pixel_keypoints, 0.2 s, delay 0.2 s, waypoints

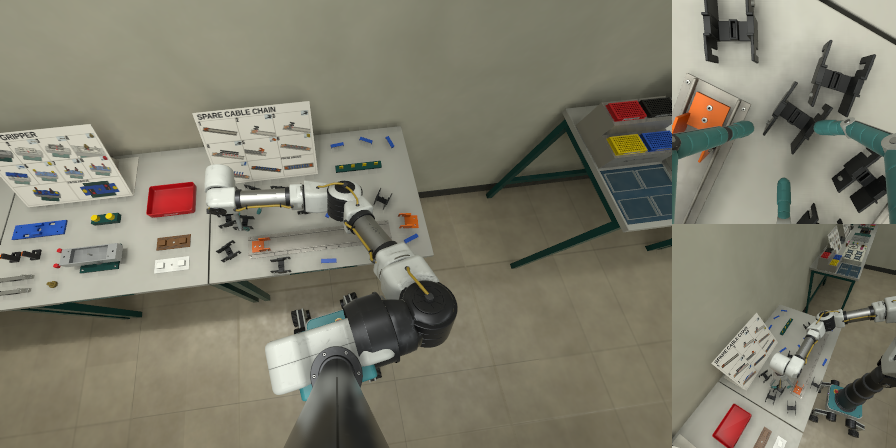R -338 -22 1122, 0 36 93, -8 -93 36, 74, tips 0 -43 200, 38 22 200, -38 22 200. Base. Camera 1096, 0 -36 -93

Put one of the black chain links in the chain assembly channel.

R400472501403509501416474501t500500500i500501500m500501500
